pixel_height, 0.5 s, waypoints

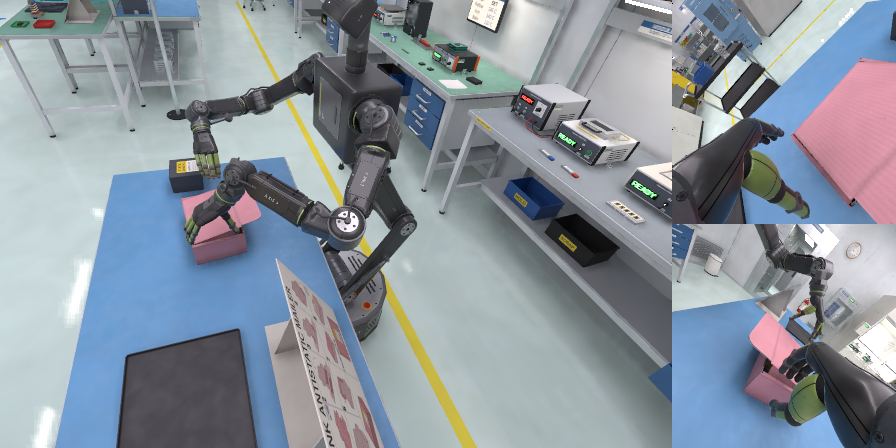R -367 730 1027, 13 94 -31, 37 -33 -87, 40, tips 15 19 124, 21 75 125, 4 75 125, -12 76 122, -27 77 109. L -293 718 720, 6 100 0, 98 -6 19, 96, tips 15 12 123, 21 -104 125, 4 -106 125, -13 -106 122, -28 -103 103. Base. Camera 855, 5 67 74, 100 -8 0

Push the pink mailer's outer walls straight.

R227175139497542499501t500500500m500500500r500501500 L197223139499542492500t500500500i500499499m500501500r500500500l499499500 B500500500
